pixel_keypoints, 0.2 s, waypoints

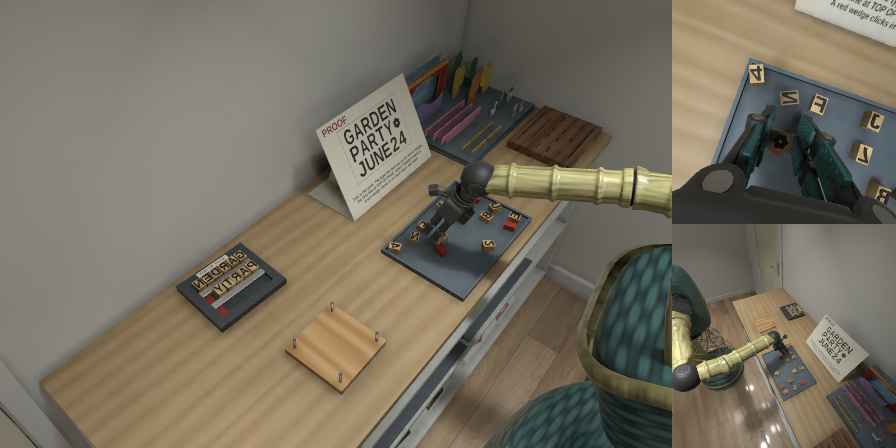R 273 13 1479, -30 52 80, 61 -53 58, 31. Base. Camera 1149, 1 -71 -71

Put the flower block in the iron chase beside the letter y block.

R573481482553522489564512482 B500500500
